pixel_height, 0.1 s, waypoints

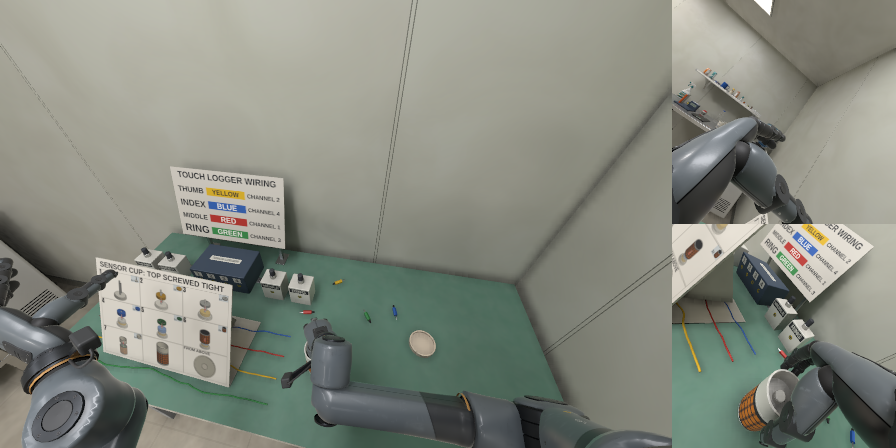R -52 674 276, 1 100 0, -30 0 96, 79, tips 17 -1 124, 28 94 125, 6 94 125, -13 40 66. L -433 308 240, -25 3 97, 90 38 22, 96, tips 17 13 122, 29 -106 123, 6 -107 125, -18 -107 121. Base. Camera 777, 0 65 76, 100 0 0

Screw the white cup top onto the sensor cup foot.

R316348104499429501499t500500500i500500500m500500500r500500500 L058273469500500500500 B501500500
